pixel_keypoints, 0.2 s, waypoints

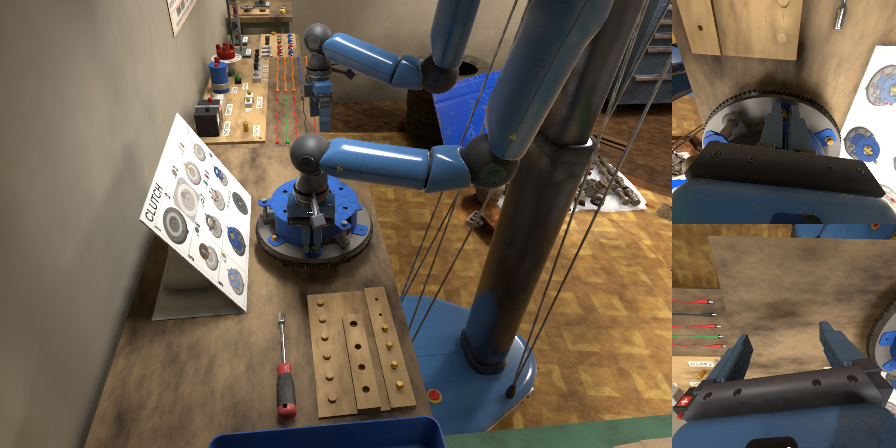R -47 -301 1296, -1 78 62, 30 60 -74, 94. L -52 45 970, -2 78 62, -100 -1 -1, 12. Base. Camera 742, 1 -78 -63

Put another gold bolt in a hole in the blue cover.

R482282500 L474464503470531503480532503 B500500500
